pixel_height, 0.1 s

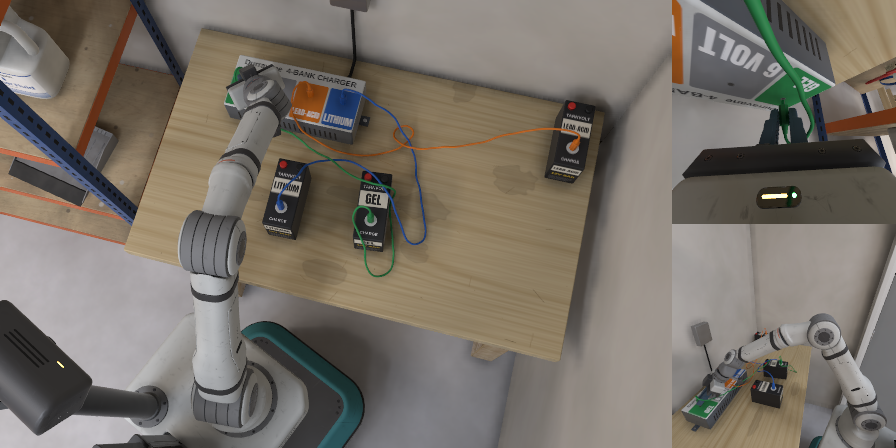R -280 1429 755, -35 70 62, -88 -1 -48, 14. Base. Camera 1538, -5 96 28, 100 6 0

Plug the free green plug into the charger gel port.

R246078102500500500487 B500500500
